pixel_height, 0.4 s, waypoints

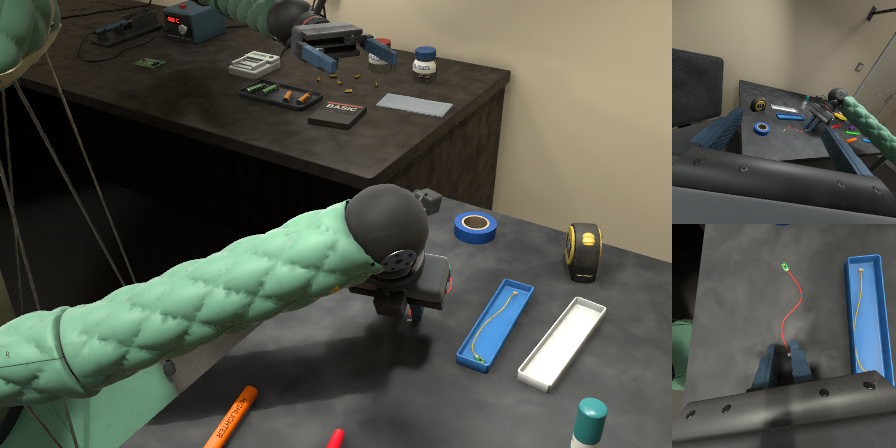R 75 570 707, 17 87 46, 94 0 -34, 18. L 30 381 1090, 57 7 -82, -81 -11 -57, 110. Camera 587, -1 53 85, 100 2 0

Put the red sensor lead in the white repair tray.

R405303026500484500500 L360060206500500500500
